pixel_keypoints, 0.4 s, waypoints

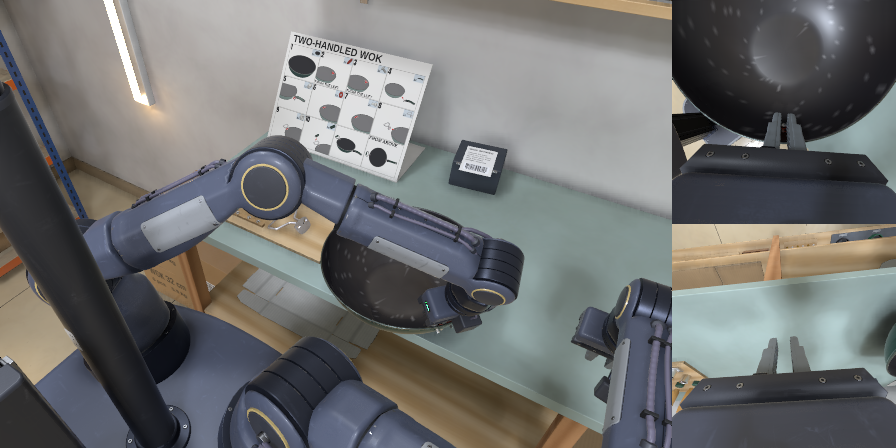R 411 206 730, 20 46 87, -85 -35 38, 17. L 178 162 815, -13 44 89, 96 -18 23, 8. Base. Camera 746, 0 -74 -67

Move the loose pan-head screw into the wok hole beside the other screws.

R788667500775705500750688500 L622594511607637500595641502 B500500500
